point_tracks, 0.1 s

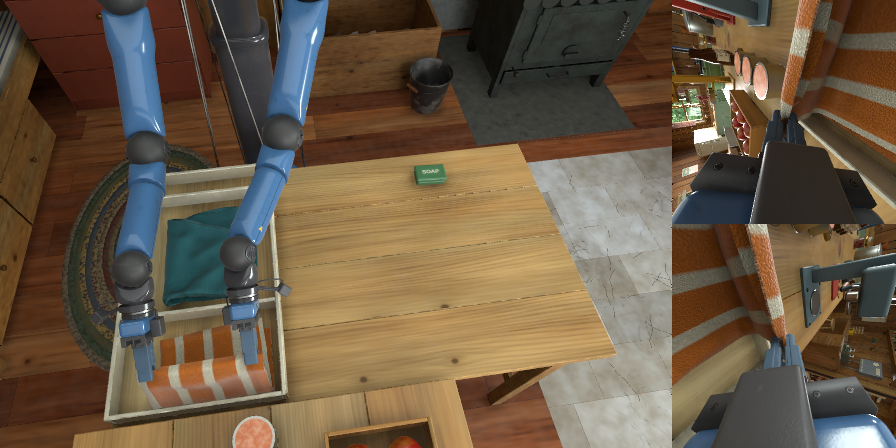R -395 314 933, 12 99 4, 8 3 -100, 8. L -180 283 951, 12 99 5, -8 -4 100, 9. Base. Camera 1107, 0 -53 -85
0: (137.9, 316.6, 0.928)
1: (148.4, 370.5, 0.947)
2: (143.9, 375.4, 0.919)
10: (243.3, 300.5, 0.946)
11: (251.3, 353.6, 0.966)
12: (249.8, 358.2, 0.936)
base: (0.000, 0.000, 0.000)

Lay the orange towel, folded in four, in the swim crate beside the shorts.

0: (137.8, 313.0, 0.934)
1: (149.6, 364.7, 0.961)
2: (145.7, 369.8, 0.936)
10: (242.9, 296.7, 0.952)
11: (251.4, 348.0, 0.979)
12: (250.2, 352.5, 0.954)
